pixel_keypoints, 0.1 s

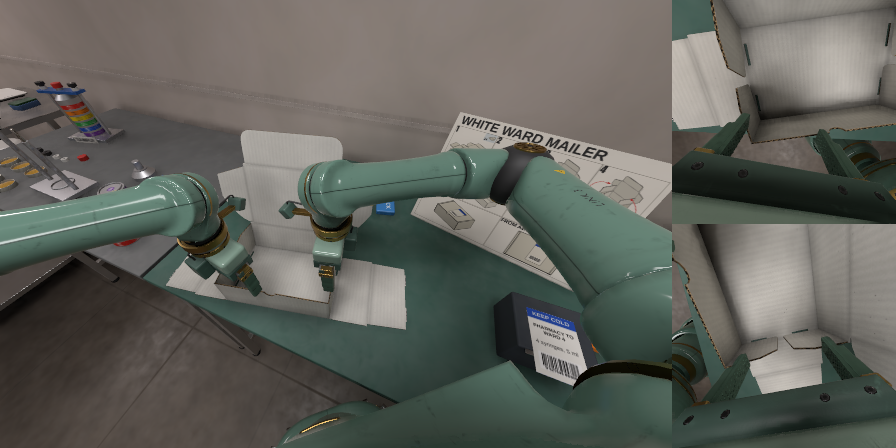R -7 83 481, 1 64 77, 15 -76 63, 100. L -202 110 459, 4 66 75, 86 36 -37, 92. Base. Head -16 48. Camera 503, 0 -67 -74

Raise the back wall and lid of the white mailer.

R497507507492602489503527506 L380534528424604525384565522 B500500500 E501500
